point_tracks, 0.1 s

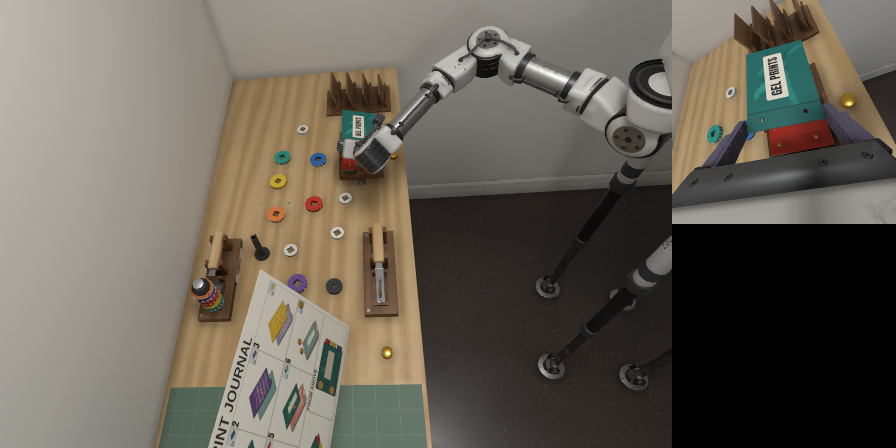R 67 -216 1239, -7 -26 96, 99 10 10, 104. Base. Camera 1008, -12 -55 -83
0: (364.9, 150.4, 1.124)
1: (337.1, 143.3, 1.233)
2: (380.7, 148.4, 1.246)
base: (0.000, 0.000, 0.000)

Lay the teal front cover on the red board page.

0: (359.3, 157.1, 1.133)
1: (338.8, 152.3, 1.252)
2: (379.2, 152.0, 1.246)
